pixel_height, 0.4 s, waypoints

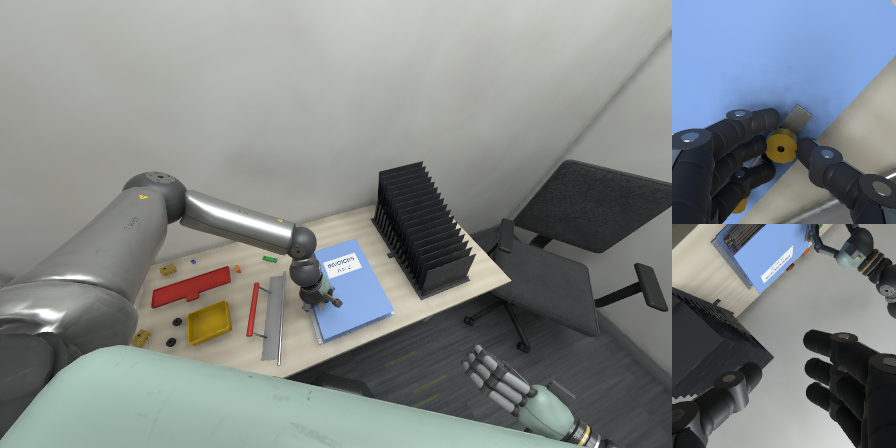R 309 557 91, -56 26 79, -71 -64 -29, 32, tips 0 -26 145, 23 23 147, 0 24 147, -23 24 146. L -58 720 283, 7 99 9, -62 11 -78, 19, tips 0 17 144, 23 -12 145, 0 -20 147, -23 -12 144. Base. Head 10 50. Camera 796, 0 77 64, 100 0 0

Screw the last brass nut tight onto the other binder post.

R478356240500500500501t500500500i500500500m500500500r500500500 L317297076499595500485t500493498i500500500m500512496r500500500 B500500500
